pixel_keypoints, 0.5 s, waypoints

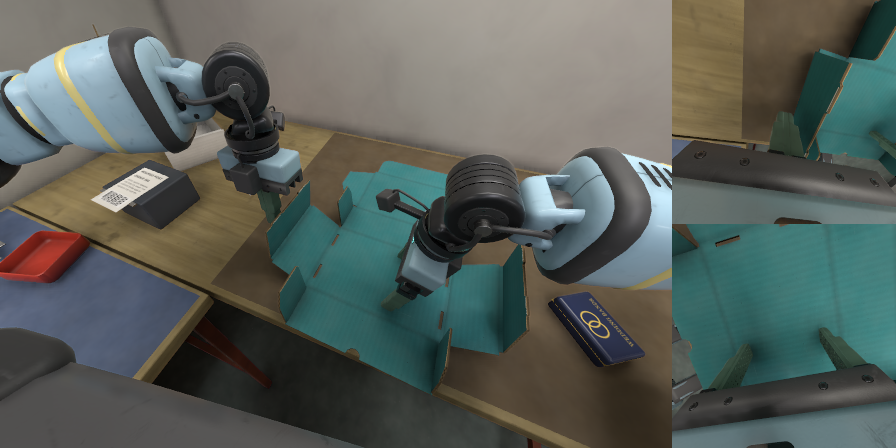R 107 92 424, -22 57 79, 41 -68 61, 93. L -108 -14 429, 3 73 68, 91 26 -31, 0. Base. Head 13 48. Camera 395, 0 -67 -75

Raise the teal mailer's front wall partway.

R595535531550631522567548526 L388451416417554398406548408 B500500500 E500500
